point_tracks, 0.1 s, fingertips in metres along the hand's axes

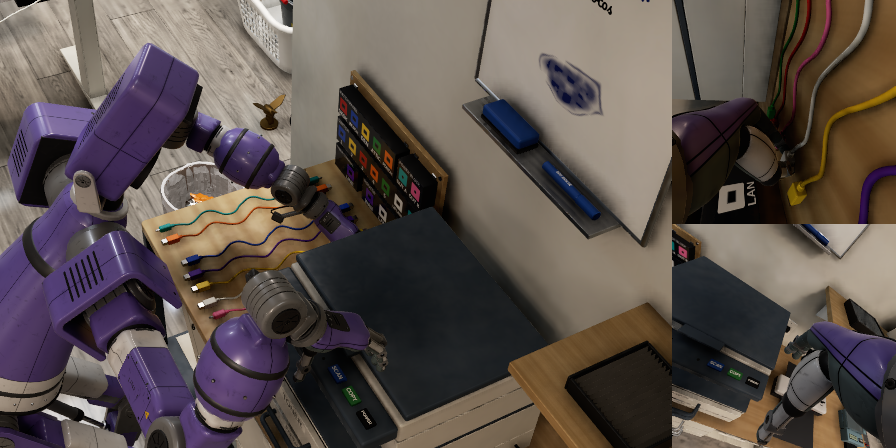R 1 207 1510, -5 70 71, 92 -24 30, 96, tips 15 -12 123, 21 106 124, 4 106 125, -13 107 122. L 55 49 2298, 59 29 76, -47 -64 61, 2, tips 13 -34 124, 17 -58 125, 6 -44 67, -10 -40 59. Base. Camera 1675, 4 -70 -71
0: (339.5, 310.5, 1.425)
1: (299.1, 373.8, 1.493)
2: (371.3, 351.6, 1.528)
3 thumb: (0.015, -0.012, 0.123)
4 index: (0.021, 0.106, 0.124)
5 middle: (0.004, 0.106, 0.125)
6 ring: (-0.013, 0.107, 0.122)
10: (327.8, 229.9, 2.208)
11: (357.1, 241.6, 2.305)
12: (361.9, 248.0, 2.292)
13 thumb: (0.013, -0.034, 0.124)
14 index: (0.017, -0.058, 0.125)
15 middle: (0.006, -0.044, 0.067)
16 ring: (-0.010, -0.040, 0.059)
base: (0.000, 0.000, 0.000)

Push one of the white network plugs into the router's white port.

10: (326.4, 226.8, 2.199)
11: (356.0, 238.9, 2.296)
12: (360.4, 244.8, 2.283)
13 thumb: (0.020, -0.062, 0.111)
14 index: (0.021, -0.031, 0.112)
15 middle: (0.006, -0.044, 0.065)
16 ring: (-0.010, -0.041, 0.057)
